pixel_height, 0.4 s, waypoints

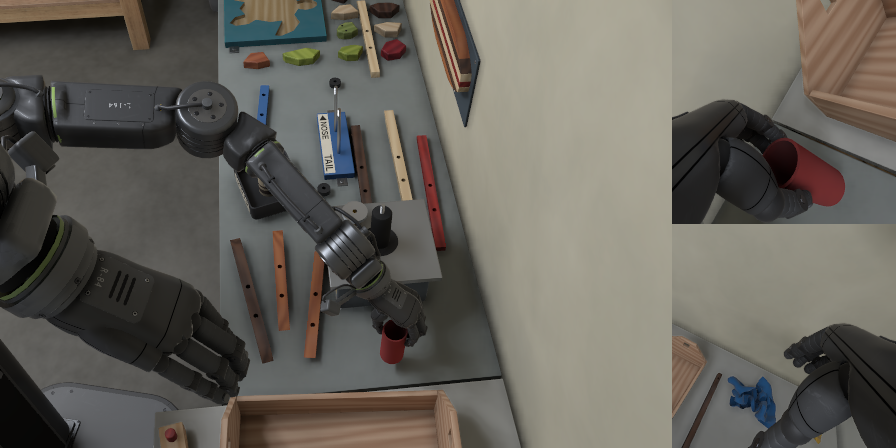R -121 478 243, 0 100 0, 99 0 -15, 81, tips 13 -10 103, 18 89 104, 3 90 105, -11 90 102, -24 88 86. L 102 1044 559, 0 100 0, -93 0 37, 34, tips 13 -15 104, 18 -63 105, 3 -60 105, -11 -55 102, -24 -56 92. Base. Camera 1147, 0 80 60, 100 0 0

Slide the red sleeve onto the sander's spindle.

R170348669500500500500 L392236253500481500486t501483497i499511498m500505499r500500500l500500500 B500500500
